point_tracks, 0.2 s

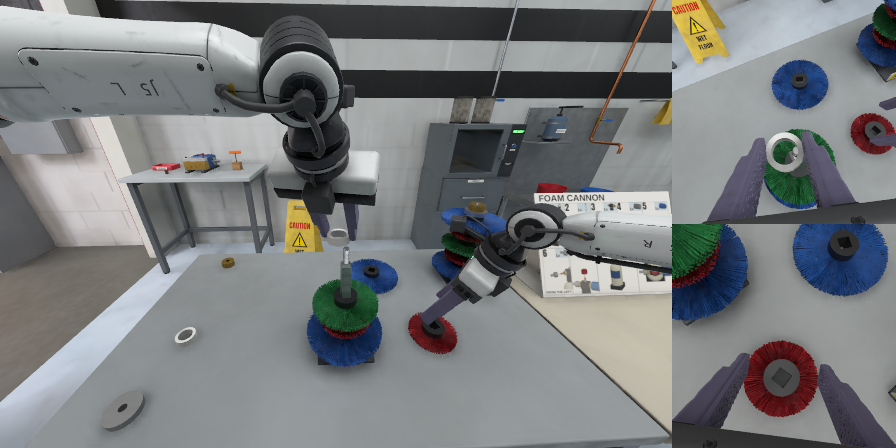R 225 184 504, -29 70 65, 69 -31 65, 78. L 5 11 400, 13 50 85, 97 10 -21, 40. Base. Camera 469, 0 -90 -43
0: (471.8, 275.3, 0.427)
1: (425.8, 317.6, 0.472)
2: (443.2, 293.5, 0.536)
10: (327.0, 186.3, 0.298)
11: (354.3, 231.3, 0.394)
12: (321.7, 227.6, 0.407)
base: (0.000, 0.000, 0.000)

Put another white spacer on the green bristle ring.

0: (471.8, 275.4, 0.427)
1: (425.8, 317.6, 0.472)
2: (443.2, 293.6, 0.536)
10: (336.8, 190.0, 0.301)
11: (350.9, 232.3, 0.401)
12: (340.0, 231.0, 0.406)
